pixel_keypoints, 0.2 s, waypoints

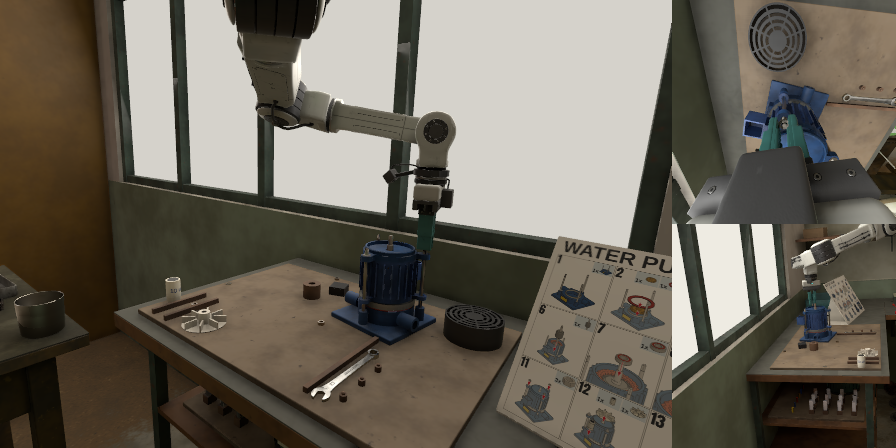R 185 39 781, -4 98 20, -38 17 -91, 13. Base. Camera 378, 4 -98 -20

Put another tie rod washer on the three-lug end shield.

R592446502588531495586534510 B500500500
